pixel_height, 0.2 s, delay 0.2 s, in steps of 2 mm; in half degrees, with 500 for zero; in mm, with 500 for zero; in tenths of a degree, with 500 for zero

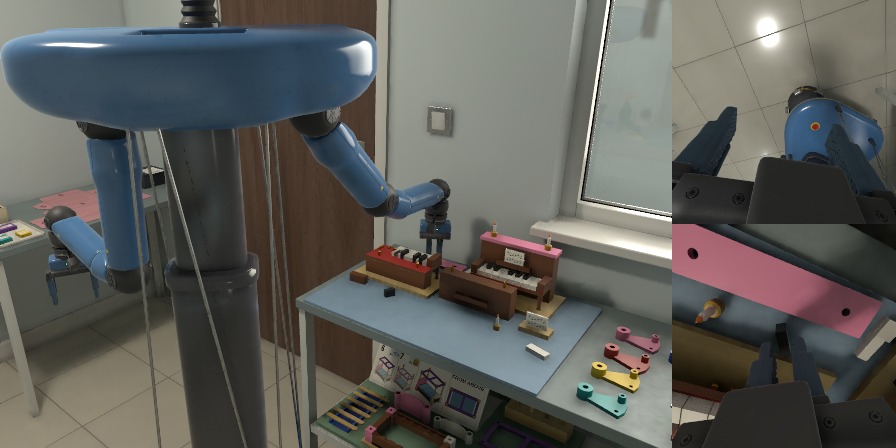R 301 776 1674, 0 100 0, 99 0 -12, 20. L -725 753 1406, 0 100 0, 92 0 38, 94. Base. Camera 1563, 0 37 93, 100 1 0

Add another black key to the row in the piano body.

R432258391500501500500 B500500500
